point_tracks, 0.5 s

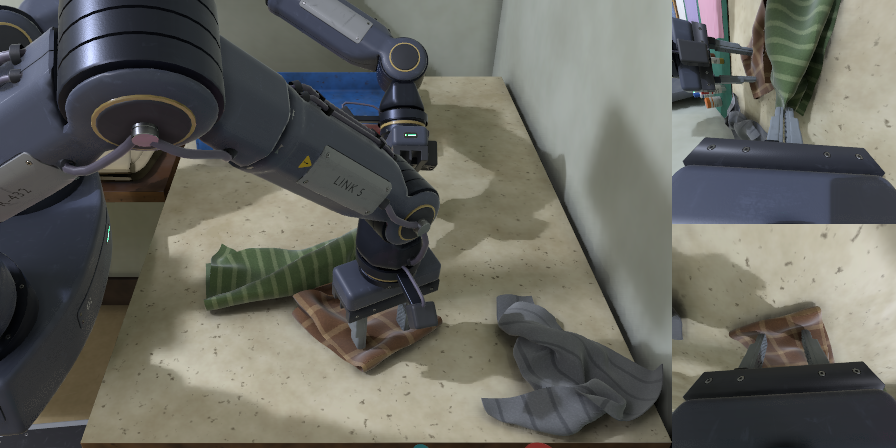R 55 126 833, 0 67 74, -91 30 -28, 50. L 94 -2 945, 0 99 -17, -8 17 98, 2. Base. Camera 611, 0 -81 -59
0: (386.4, 264.7, 0.744)
1: (406.3, 317.4, 0.843)
2: (354.3, 337.5, 0.823)
10: (402.0, 136.9, 0.965)
11: (402.2, 223.1, 0.956)
12: (405.0, 220.3, 0.934)
base: (0.000, 0.000, 0.000)

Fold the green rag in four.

0: (386.1, 270.2, 0.740)
1: (406.6, 318.4, 0.842)
2: (353.8, 337.9, 0.825)
10: (404.2, 133.5, 0.944)
11: (403.1, 221.8, 0.949)
12: (406.2, 220.9, 0.926)
